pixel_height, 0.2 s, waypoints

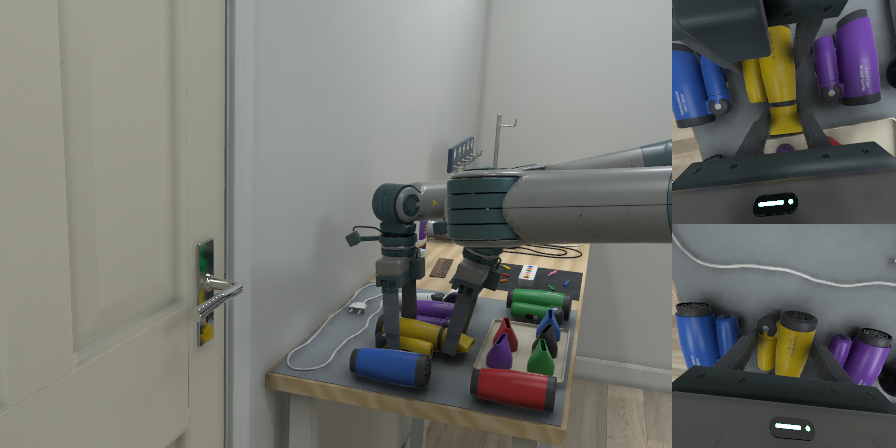R 142 531 1331, 8 99 -7, 39 3 92, 88. L 235 520 1310, -19 98 8, 38 0 92, 51. Camera 549, 1 23 97, 100 -4 0

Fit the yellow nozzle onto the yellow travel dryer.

R401340017500500500490 L454340030500500500516
